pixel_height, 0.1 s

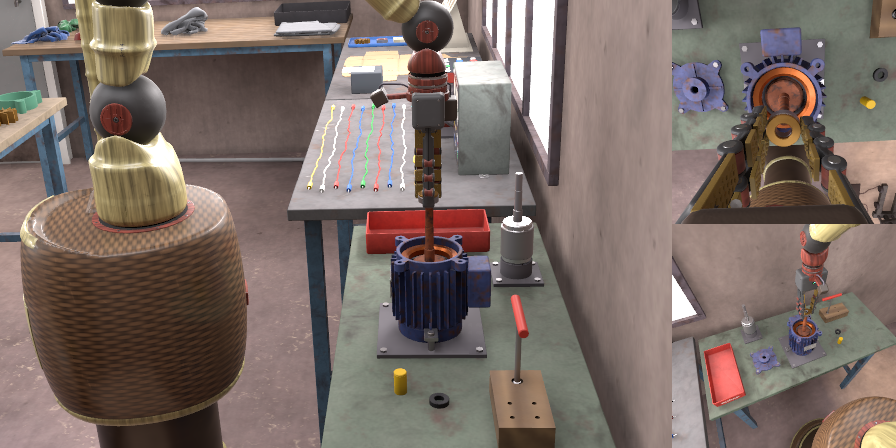R 131 522 1365, -1 100 0, -9 0 -100, 33. Base. Camera 796, -2 39 92, 100 5 0

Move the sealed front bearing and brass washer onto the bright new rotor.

R428190274500500500467 B500500500
